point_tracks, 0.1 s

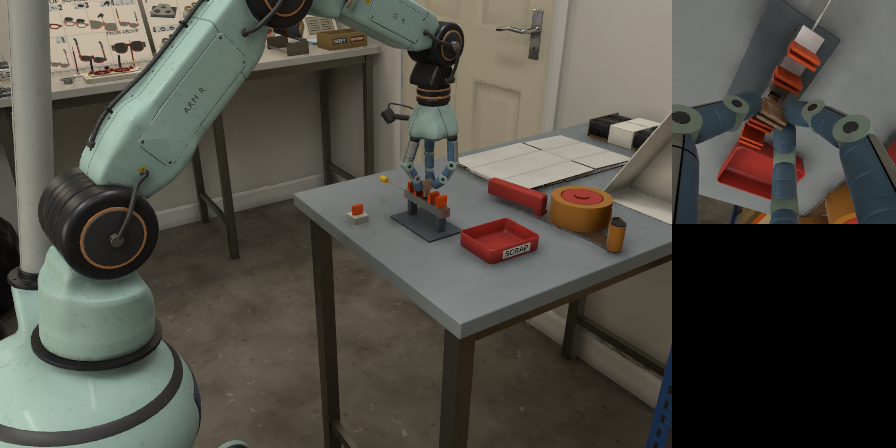R 179 -82 1134, 4 90 44, 88 -24 42, 15, tips 0 -27 147, 8 5 147, -9 6 146. Camera 522, -4 -90 -44
0: (431.8, 117.2, 1.081)
1: (422.4, 181.3, 1.127)
2: (437.4, 177.3, 1.141)
3: (0.000, -0.027, 0.147)
4: (0.008, 0.005, 0.147)
5: (-0.009, 0.006, 0.146)

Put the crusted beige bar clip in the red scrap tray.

0: (435.8, 102.9, 1.065)
1: (429.2, 167.7, 1.114)
2: (438.1, 165.4, 1.122)
3: (0.000, -0.022, 0.146)
4: (0.003, 0.001, 0.145)
5: (-0.003, 0.001, 0.143)
